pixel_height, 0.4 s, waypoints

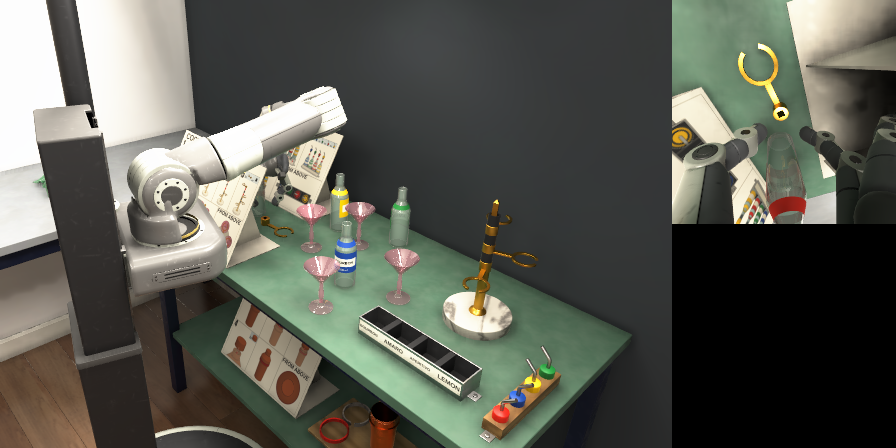R -201 793 1649, -16 98 7, -91 -12 -40, 43, tips 0 -35 176, 30 122 159, 0 32 178, -30 122 159. Base. Camera 879, 1 47 88, 100 -3 0

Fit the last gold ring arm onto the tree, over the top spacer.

R264207059500501500499t500501500i500503497m500500500r500503497 B500500500
